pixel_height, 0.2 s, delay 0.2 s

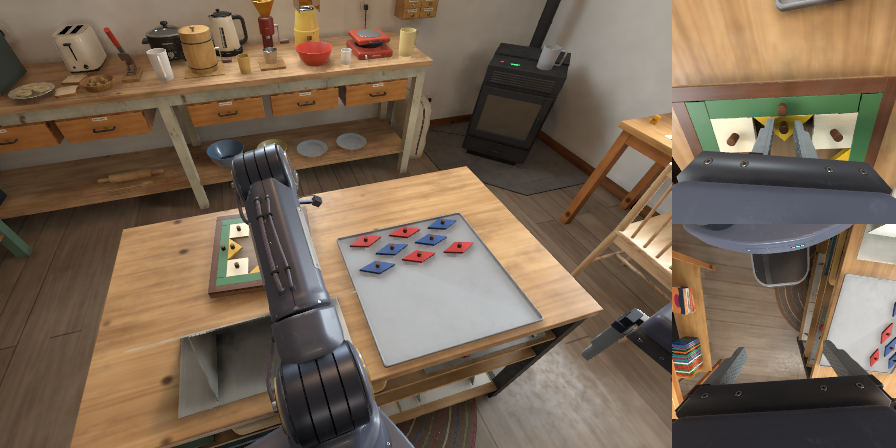R 356 404 113, 0 100 0, -47 0 88, 110. L -140 756 671, 0 100 0, 4 0 -100, 27. Base. Head 62 46. Camera 802, 0 72 69, 100 0 0

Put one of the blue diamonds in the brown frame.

R643395398500500500500 L295229079500510500500 B500500500
